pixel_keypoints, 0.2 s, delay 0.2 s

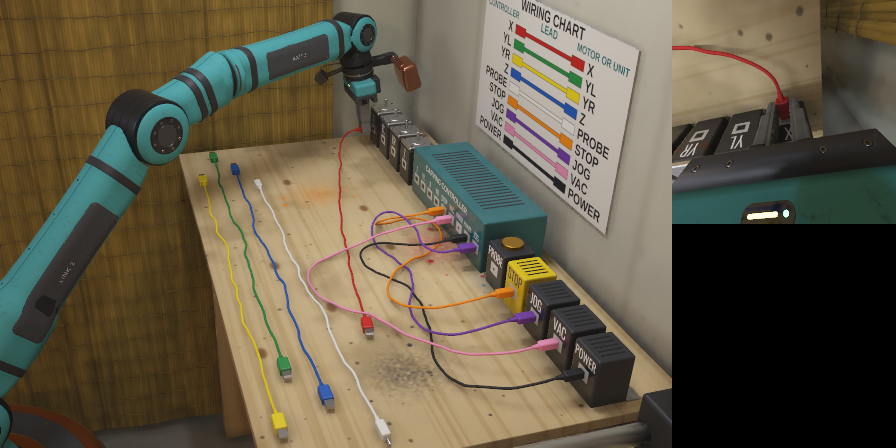R 67 -229 1883, 13 85 50, -27 -46 85, 16. Camera 1587, 0 -88 -48

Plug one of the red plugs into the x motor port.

R523280500531354504528349497
